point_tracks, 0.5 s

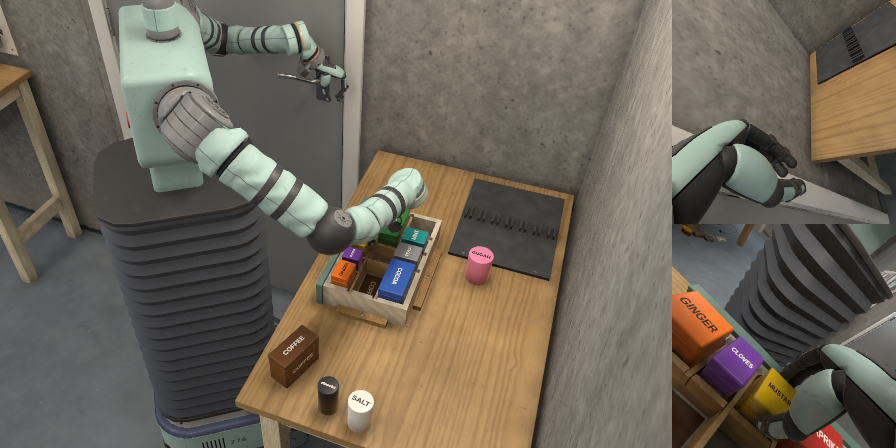R 58 38 1534, -3 75 66, -93 -26 26, 38, tips 13 14 105, 17 64 106, 3 65 105. L -6 -344 1729, -1 73 68, -97 17 -19, 13, tips 13 -26 105, 18 -52 106, 3 -52 105. Base. Camera 1136, 1 -74 -68
0: (362.0, 199.9, 1.456)
1: (370.6, 241.9, 1.527)
2: (348.0, 235.5, 1.542)
3: (0.013, 0.014, 0.105)
4: (0.017, 0.064, 0.106)
5: (0.003, 0.065, 0.105)
10: (333.1, 55.7, 1.647)
11: (326.9, 96.9, 1.726)
12: (338.8, 95.3, 1.732)
13: (0.013, -0.026, 0.105)
14: (0.018, -0.052, 0.106)
15: (0.003, -0.052, 0.105)
base: (0.000, 0.000, 0.000)

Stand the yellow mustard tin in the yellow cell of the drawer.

0: (360.9, 193.1, 1.429)
1: (371.7, 236.4, 1.500)
2: (344.8, 229.0, 1.517)
3: (0.013, 0.007, 0.105)
4: (0.017, 0.072, 0.106)
5: (0.003, 0.072, 0.105)
10: (333.2, 55.8, 1.647)
11: (326.9, 96.9, 1.726)
12: (338.9, 95.3, 1.732)
14: (0.018, -0.051, 0.106)
